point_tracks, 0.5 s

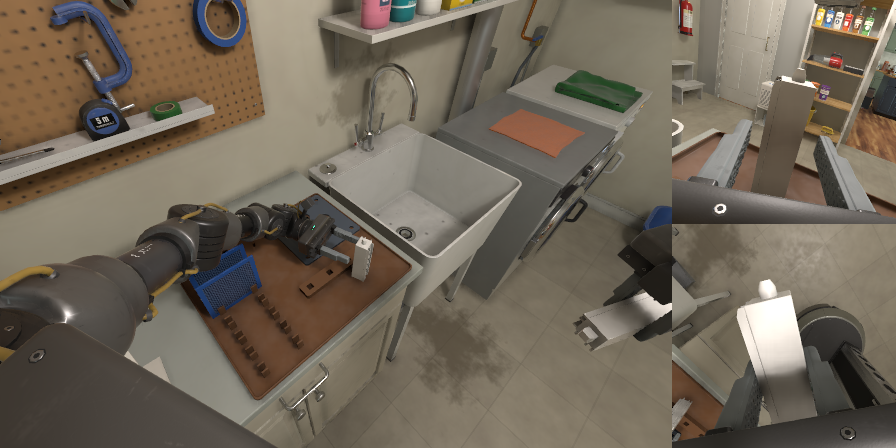R 393 123 416, 0 70 72, 30 69 -66, 35. L 36 63 779, 88 35 -31, -47 64 -61, 56. Base. Head 25 46. Camera 1584, 0 -70 -72
0: (707.8, 260.9, 0.329)
1: (611.8, 298.1, 0.434)
2: (650.3, 335.0, 0.397)
10: (308.3, 231.0, 0.817)
11: (342.4, 259.2, 0.756)
12: (355.9, 238.2, 0.803)
base: (0.000, 0.000, 0.000)
head: (0.430, 0.801)

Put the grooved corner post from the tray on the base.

0: (708.0, 261.0, 0.329)
1: (615.8, 301.7, 0.430)
2: (646.0, 330.6, 0.401)
10: (299.9, 210.0, 0.776)
11: (335.1, 238.0, 0.715)
12: (349.9, 217.2, 0.761)
head: (0.429, 0.803)
